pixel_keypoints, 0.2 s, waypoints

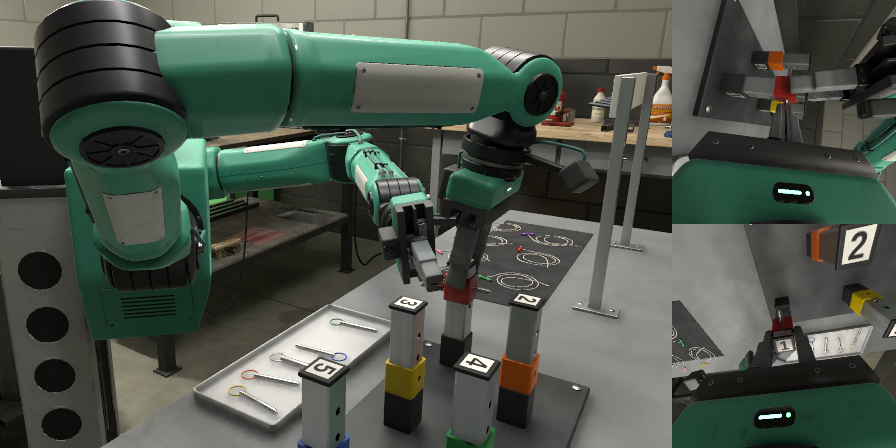R 144 54 637, -15 92 37, -54 23 -81, 29. L 114 64 663, 11 47 -88, -14 -87 -48, 1. Camera 354, 1 -96 -28

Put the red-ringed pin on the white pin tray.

R652419501629566482622573519 L565505506585568509586585506
